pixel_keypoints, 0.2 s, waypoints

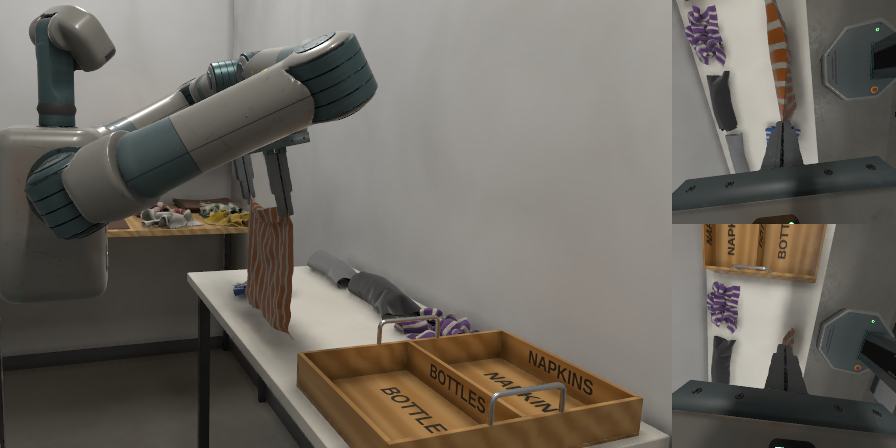R -97 -28 1222, 15 96 23, -91 23 -35, 2. L -199 -70 1456, 15 96 24, -90 23 -36, 2. Base. Camera 445, 4 -99 -16

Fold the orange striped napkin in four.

R446401508460492507452495509 L409388508415467507422465506 B500500500
